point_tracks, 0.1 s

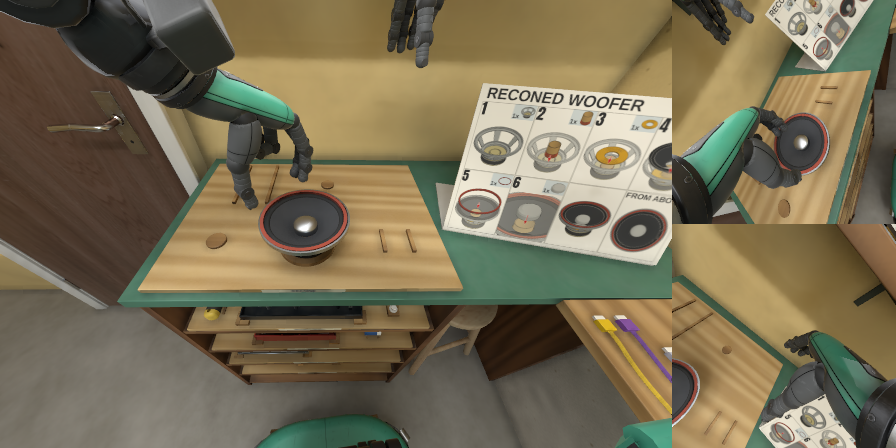R 104 -255 326, -2 70 71, -11 -71 69, 96, tips 15 -12 123, 21 106 124, 4 106 125, -13 107 122, -28 104 102. L -78 -53 295, -4 69 72, -63 55 -56, 65, tips 15 -6 125, 23 -87 125, 6 -87 125, -10 -40 66, -21 -39 59. Camera 379, 2 -70 -71
0: (434.2, -93.0, 0.240)
1: (421.4, 55.5, 0.286)
2: (394.6, 41.9, 0.366)
3: (0.015, -0.012, 0.123)
4: (0.021, 0.106, 0.124)
5: (0.004, 0.106, 0.125)
6: (-0.013, 0.107, 0.122)
7: (-0.028, 0.104, 0.102)
10: (255.9, 77.3, 0.209)
11: (248.6, 198.7, 0.272)
12: (298.9, 169.5, 0.319)
13: (0.015, -0.006, 0.125)
14: (0.023, -0.087, 0.125)
15: (0.006, -0.087, 0.125)
16: (-0.010, -0.040, 0.066)
17: (-0.021, -0.039, 0.059)

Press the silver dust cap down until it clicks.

0: (434.0, -92.3, 0.241)
1: (421.3, 55.8, 0.286)
2: (394.5, 42.1, 0.367)
10: (247.1, 65.9, 0.196)
11: (241.3, 196.2, 0.258)
12: (294.7, 166.7, 0.306)
13: (0.015, -0.007, 0.124)
15: (0.006, -0.088, 0.125)
16: (-0.011, -0.040, 0.066)
17: (-0.021, -0.040, 0.060)
